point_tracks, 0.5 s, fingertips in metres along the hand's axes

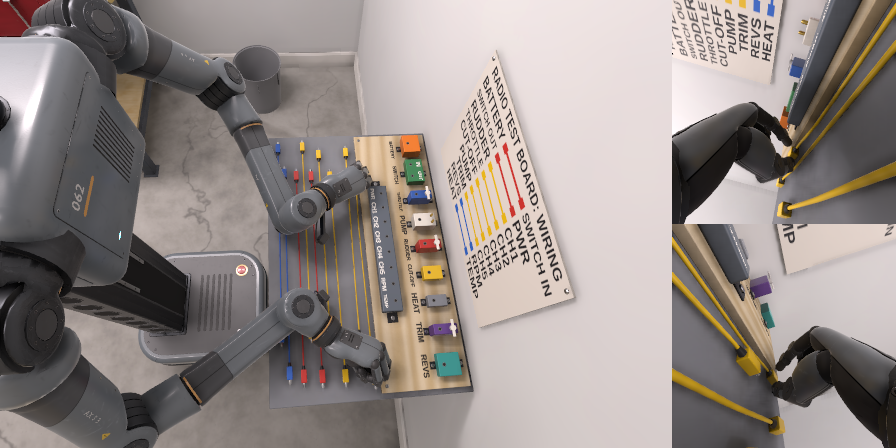R 79 315 769, 26 88 41, 91 -8 -42, 7, tips 17 30 123, 25 63 125, 6 44 75, -13 40 67. L 49 -119 952, 13 -38 92, -89 35 27, 5, tips 16 -32 123, 25 -63 125, 6 -44 75, -13 -40 67. Base. Camera 850, 5 -38 -92
0: (359.3, 332.1, 0.720)
1: (366.9, 375.6, 0.774)
2: (379.4, 376.8, 0.763)
3 thumb: (0.017, 0.030, 0.123)
4 index: (0.025, 0.063, 0.125)
5 middle: (0.006, 0.044, 0.075)
6 ring: (-0.013, 0.040, 0.067)
10: (350.0, 190.2, 0.842)
11: (349.9, 178.1, 0.956)
12: (358.9, 174.3, 0.949)
13 thumb: (0.016, -0.032, 0.123)
14 index: (0.025, -0.063, 0.125)
15 middle: (0.006, -0.044, 0.075)
16 ring: (-0.013, -0.040, 0.067)
base: (0.000, 0.000, 0.000)

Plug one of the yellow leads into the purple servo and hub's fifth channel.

0: (352.8, 333.8, 0.723)
1: (364.6, 375.5, 0.779)
2: (373.6, 376.5, 0.770)
3 thumb: (0.018, 0.044, 0.119)
4 index: (0.024, 0.048, 0.120)
5 middle: (0.006, 0.044, 0.072)
6 ring: (-0.013, 0.040, 0.064)
10: (340.9, 189.8, 0.845)
11: (345.0, 178.5, 0.958)
12: (351.9, 175.3, 0.952)
13 thumb: (0.019, -0.053, 0.116)
14 index: (0.023, -0.042, 0.116)
15 middle: (0.006, -0.044, 0.070)
16 ring: (-0.013, -0.040, 0.062)
